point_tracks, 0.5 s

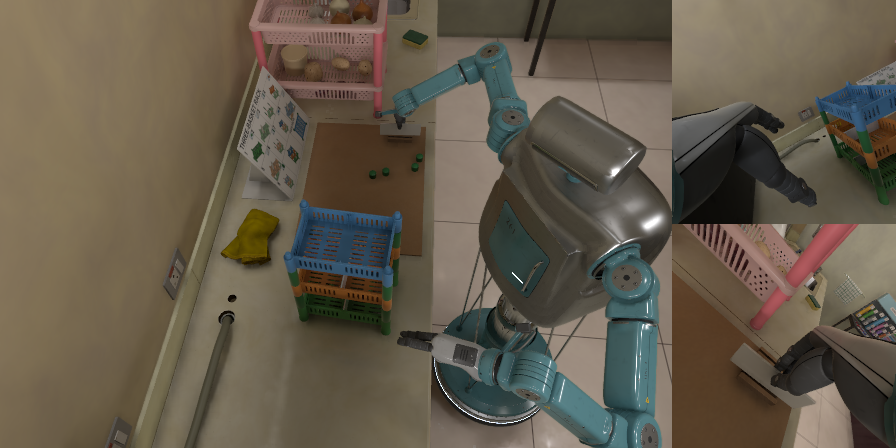R 226 -353 1863, 6 58 81, 11 -82 57, 0, tips 15 39 124, 22 53 126, 4 53 126. L 190 246 1068, -29 16 94, 92 33 23, 96, tips 16 13 123, 21 -104 125, 4 -107 125. Base. Camera 1418, -6 -58 -81
0: (400.1, 97.1, 1.765)
1: (398.7, 125.2, 1.857)
2: (398.9, 121.2, 1.868)
3: (0.015, 0.039, 0.124)
4: (0.022, 0.053, 0.126)
5: (0.004, 0.053, 0.126)
10: (459.0, 347.6, 0.955)
11: (453.4, 351.9, 1.081)
12: (403.3, 336.1, 1.055)
13: (0.016, 0.013, 0.123)
14: (0.021, -0.104, 0.125)
15: (0.004, -0.107, 0.125)
base: (0.000, 0.000, 0.000)

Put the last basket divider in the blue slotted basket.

0: (392.1, 86.7, 1.655)
1: (392.1, 117.1, 1.747)
2: (390.8, 113.0, 1.759)
3: (0.016, 0.051, 0.120)
4: (0.020, 0.045, 0.123)
5: (0.004, 0.049, 0.124)
10: (459.1, 347.7, 0.955)
11: (453.5, 352.0, 1.081)
12: (403.3, 336.2, 1.055)
13: (0.016, 0.012, 0.122)
14: (0.021, -0.105, 0.124)
